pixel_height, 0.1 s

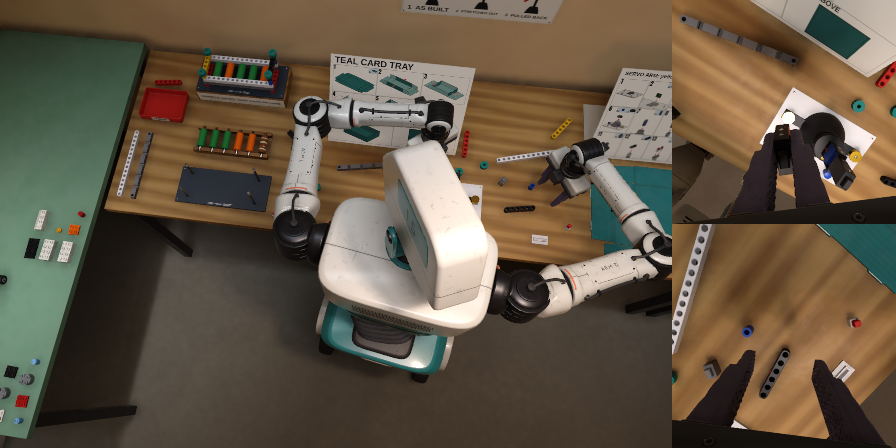R 565 1406 541, 0 100 0, 38 0 -93, 64. L 192 1308 594, -2 100 0, 86 1 52, 15. Base. Camera 1524, -4 95 30, 100 4 0

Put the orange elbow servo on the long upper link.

R548191119500500500500 L445165233500545499492 B500500500
